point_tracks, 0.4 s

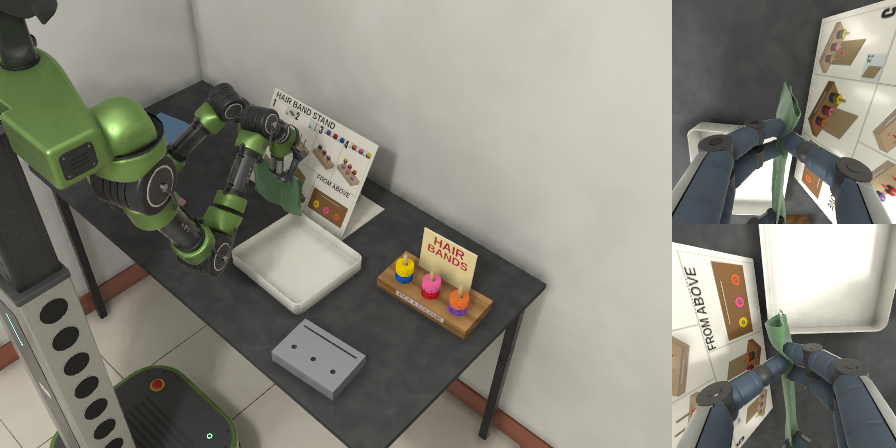R -130 -134 1916, 4 70 72, -68 54 -49, 0, tips 0 -5 142, 12 7 145, -12 7 145. L -220 -190 1977, 4 70 71, 68 -54 49, 0, tips 0 5 142, 12 -7 145, -12 -7 145. Base. Camera 2214, 0 -73 -69
0: (283.4, 139.5, 1.830)
1: (290.0, 172.1, 1.921)
2: (284.7, 175.8, 1.911)
3: (0.000, -0.005, 0.142)
4: (0.012, 0.007, 0.145)
5: (-0.012, 0.007, 0.145)
10: (251.5, 121.0, 1.892)
11: (259.4, 153.5, 1.982)
12: (254.2, 157.0, 1.972)
13: (0.000, 0.005, 0.142)
14: (0.012, -0.007, 0.145)
15: (-0.012, -0.007, 0.145)
base: (0.000, 0.000, 0.000)

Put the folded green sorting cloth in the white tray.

0: (283.6, 139.7, 1.830)
1: (290.2, 172.3, 1.920)
2: (285.0, 176.0, 1.911)
3: (0.000, 0.007, 0.136)
4: (0.012, -0.003, 0.140)
5: (-0.012, -0.002, 0.140)
10: (251.5, 120.9, 1.892)
11: (259.4, 153.5, 1.982)
12: (254.2, 157.0, 1.972)
13: (0.000, -0.006, 0.137)
14: (0.012, 0.003, 0.141)
15: (-0.012, 0.002, 0.141)
base: (0.000, -0.102, 0.000)
